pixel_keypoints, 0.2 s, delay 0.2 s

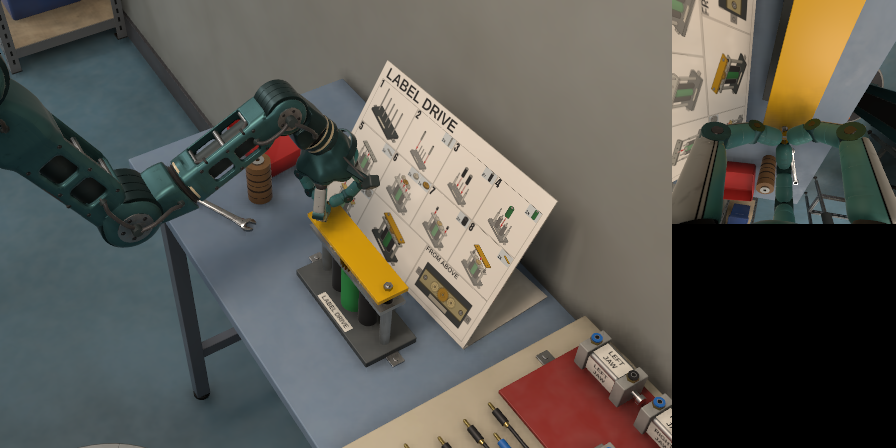R -15 -27 1517, -1 68 74, -95 22 -21, 8, tips 0 -12 135, 11 6 135, -11 6 135. Base. Camera 1263, 1 -68 -74

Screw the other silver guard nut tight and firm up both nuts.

R490399502496475502484480503t500504497i492496494m507496495 B500500500
